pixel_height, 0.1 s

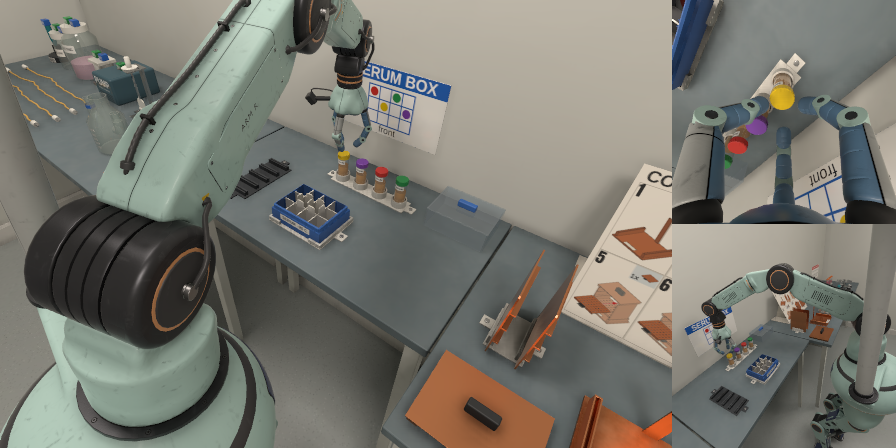R 41 486 865, 0 100 0, 48 0 88, 36, tips 0 -27 147, 22 13 147, -22 12 146. Base. Camera 601, 2 67 75, 100 -3 0

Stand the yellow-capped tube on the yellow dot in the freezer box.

R344142113500500500506t500498500i503502500m497502500 B500500500
